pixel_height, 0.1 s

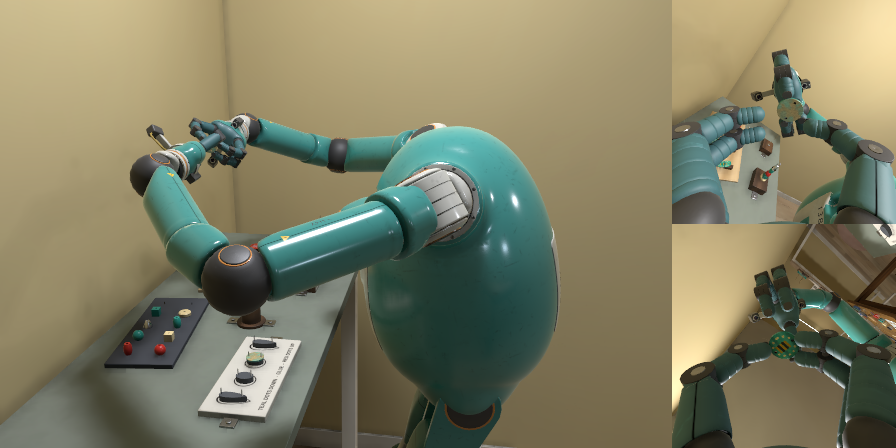R -257 218 1245, -17 -1 -99, 78 61 -14, 23, tips 0 -21 130, 12 18 131, -12 18 130. L -263 226 1227, 16 0 99, 78 -61 -13, 37, tips 0 28 130, 12 -27 131, -12 -27 131. Base. Camera 577, 0 30 95, 100 1 0

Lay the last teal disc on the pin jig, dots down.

R208144359500500500485t500504498i500496499m500498499 L204150351500500500501t500500500i500500500m500500500
